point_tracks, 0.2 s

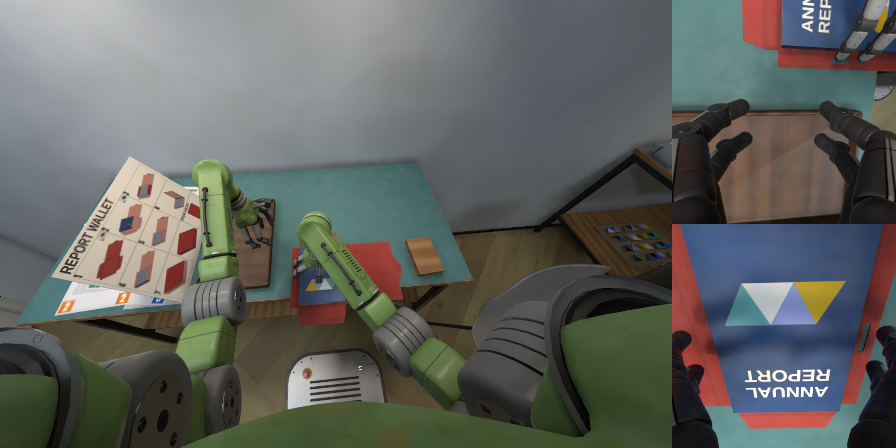R -51 159 762, 0 57 82, -100 6 -4, 126, tips 19 -90 136, 18 90 136, -18 90 137, -18 -90 136. L -238 32 747, 26 60 75, 8 77 -64, 66, tips 19 41 147, 18 -41 146, -18 -41 146, -18 41 146. Base. Head -5 55. Camera 745, 0 -57 -82
0: (317.6, 253.4, 0.664)
1: (341.3, 268.1, 0.765)
2: (298.3, 271.3, 0.759)
3: (0.019, -0.090, 0.136)
4: (0.018, 0.090, 0.136)
5: (-0.018, 0.090, 0.137)
6: (-0.018, -0.090, 0.136)
10: (243.0, 209.5, 0.656)
11: (262.0, 243.3, 0.720)
12: (265.2, 222.9, 0.774)
13: (0.019, 0.041, 0.147)
14: (0.018, -0.041, 0.146)
15: (-0.018, -0.041, 0.146)
16: (-0.018, 0.041, 0.146)
base: (0.000, 0.000, 0.000)
head: (-0.088, 0.959)

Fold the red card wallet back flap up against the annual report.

0: (317.8, 250.9, 0.647)
1: (341.5, 266.3, 0.749)
2: (297.5, 269.6, 0.741)
3: (0.019, -0.088, 0.138)
4: (0.018, 0.087, 0.138)
5: (-0.018, 0.088, 0.139)
6: (-0.018, -0.087, 0.138)
10: (243.1, 209.5, 0.656)
11: (262.1, 243.4, 0.719)
12: (265.3, 222.9, 0.774)
head: (-0.090, 0.959)
